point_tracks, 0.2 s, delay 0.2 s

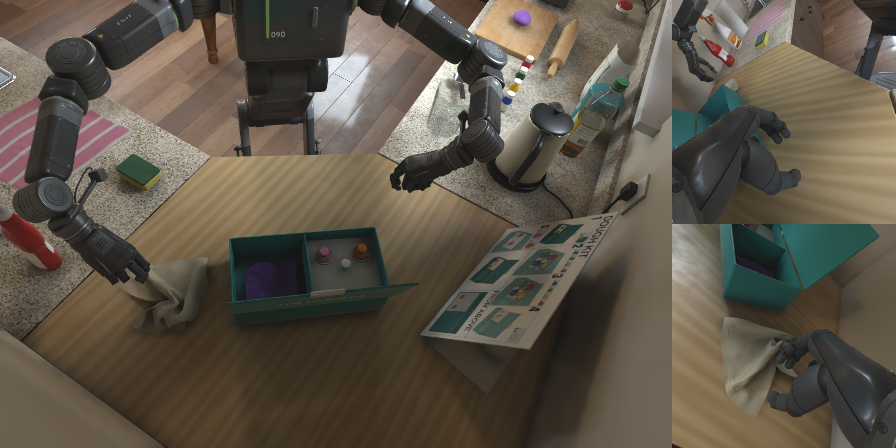R -437 94 933, -11 52 85, 89 43 -15, 41, tips 15 19 125, 24 75 125, 7 75 125, -10 40 66, -21 39 59. L 189 -99 1112, -12 52 84, 99 10 8, 46, tips 15 -16 124, 24 -77 125, 6 -77 125, -10 -40 66, -21 -39 60. Base. Camera 988, 12 -52 -85
0: (110.3, 239.4, 0.831)
1: (116.9, 260.9, 0.937)
2: (140.4, 273.7, 0.928)
3: (0.015, 0.019, 0.125)
4: (0.024, 0.075, 0.125)
5: (0.007, 0.075, 0.125)
6: (-0.010, 0.040, 0.066)
7: (-0.021, 0.039, 0.059)
10: (423.6, 152.7, 1.010)
11: (422.4, 185.3, 1.114)
12: (397.0, 182.6, 1.109)
13: (0.015, -0.016, 0.124)
14: (0.024, -0.077, 0.125)
15: (0.006, -0.077, 0.125)
16: (-0.010, -0.040, 0.066)
17: (-0.021, -0.039, 0.060)
base: (0.000, 0.000, 0.000)

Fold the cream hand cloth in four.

0: (107.1, 241.7, 0.838)
1: (113.7, 263.5, 0.944)
2: (137.7, 275.3, 0.935)
4: (0.024, 0.074, 0.125)
5: (0.006, 0.075, 0.125)
7: (-0.022, 0.039, 0.060)
10: (423.8, 152.7, 1.011)
11: (422.5, 185.3, 1.114)
12: (397.2, 182.6, 1.109)
13: (0.015, -0.017, 0.124)
16: (-0.009, -0.040, 0.065)
17: (-0.022, -0.040, 0.059)
